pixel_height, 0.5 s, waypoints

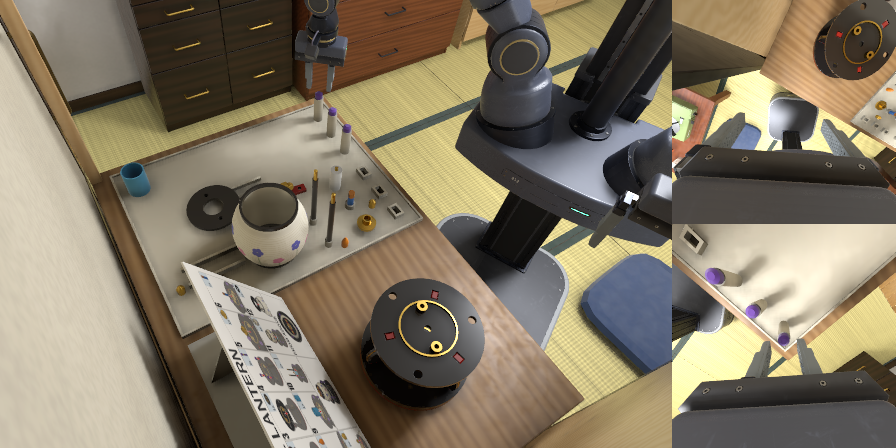R 10 744 942, 0 100 0, -99 0 15, 37. L 444 522 334, 0 100 0, -83 0 55, 110. Base. Camera 861, 5 81 58, 100 -7 0

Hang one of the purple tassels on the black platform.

R318091091 L641259339500500500500 B500500500
